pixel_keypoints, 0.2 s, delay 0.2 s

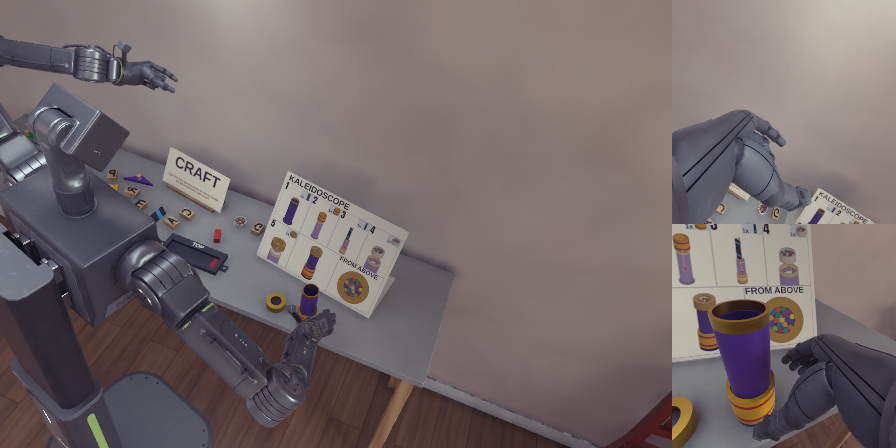R -66 270 1544, -37 10 92, 88 -27 38, 72, tips 12 -3 105, 18 81 106, 3 81 106, -10 82 102, -23 82 89. L -412 -352 1350, 82 39 42, 13 59 -80, 38, tips 13 -4 105, 13 -73 105, 5 -37 63, -9 -34 56, -18 -33 51. Base. Camera 2128, 14 -68 -72

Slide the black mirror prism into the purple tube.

R497648474465653475496635478t500499500i500500500m500500500r500499500l500500500 L293264520325323532332312513t500484500i500519500m500500500r500500500l500500500 B500500500
